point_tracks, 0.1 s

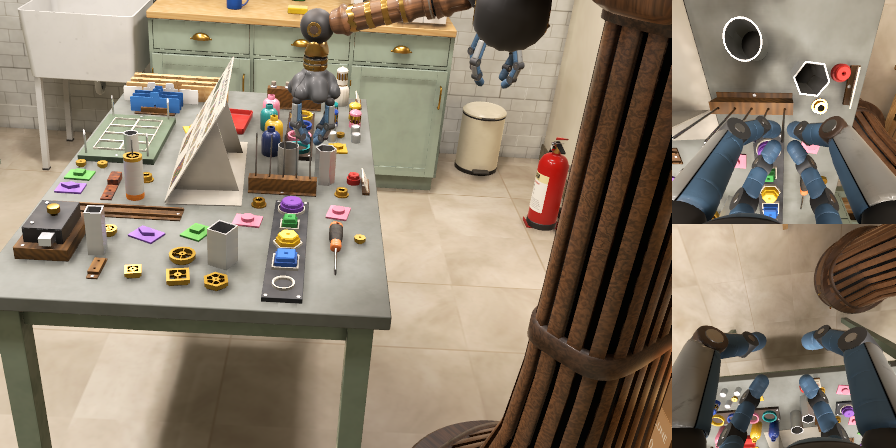R 412 -388 1955, -6 88 48, -78 25 -57, 69, tips 0 -45 179, 44 0 179, 0 44 179, -44 0 179. L -62 -225 1901, -6 88 48, 69 -31 65, 18, tips 0 19 179, 19 0 179, 0 -18 179, -19 0 178. Base. Camera 872, 6 -88 -48
0: (498.7, 30.4, 1.898)
1: (502.0, 73.6, 1.981)
2: (479.8, 78.3, 1.929)
3: (0.000, -0.045, 0.179)
4: (0.044, 0.000, 0.179)
5: (0.000, 0.044, 0.179)
6: (-0.044, 0.000, 0.179)
10: (313.0, 90.5, 1.844)
11: (315.9, 133.8, 1.914)
12: (305.3, 137.2, 1.889)
13: (0.000, 0.019, 0.179)
14: (0.019, 0.000, 0.179)
15: (0.000, -0.018, 0.179)
16: (-0.019, 0.000, 0.178)
base: (0.000, 0.000, 0.000)

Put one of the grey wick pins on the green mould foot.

0: (498.7, 30.4, 1.898)
1: (502.0, 73.6, 1.980)
2: (479.8, 78.4, 1.929)
3: (0.000, -0.044, 0.179)
5: (0.000, 0.045, 0.179)
6: (-0.045, 0.000, 0.179)
10: (312.8, 93.2, 1.847)
11: (315.7, 136.3, 1.917)
12: (305.0, 139.7, 1.892)
14: (0.020, 0.000, 0.179)
15: (0.000, -0.019, 0.179)
16: (-0.020, 0.000, 0.178)
